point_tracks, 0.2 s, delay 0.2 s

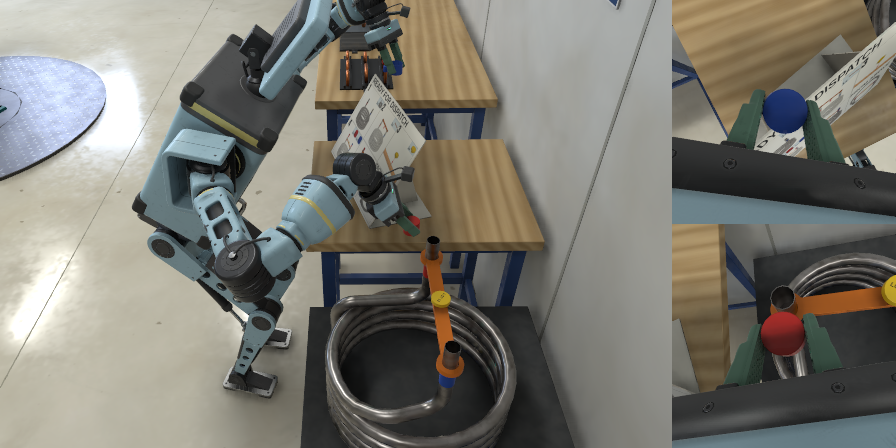R 174 0 1275, 65 56 52, 7 63 -77, 37. L 174 -455 1614, 40 85 34, -60 52 -60, 37. Base. Camera 1027, -2 -77 -64
0: (378.8, 192.6, 1.213)
1: (408.6, 215.4, 1.297)
2: (413.1, 231.3, 1.253)
10: (379.7, 25.6, 1.573)
11: (389.7, 69.4, 1.596)
12: (400.3, 62.5, 1.631)
base: (0.000, 0.000, 0.000)

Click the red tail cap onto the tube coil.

0: (383.4, 195.0, 1.215)
1: (413.3, 219.2, 1.295)
2: (417.0, 232.4, 1.258)
10: (379.9, 25.7, 1.573)
11: (390.7, 68.8, 1.600)
12: (399.5, 63.1, 1.628)
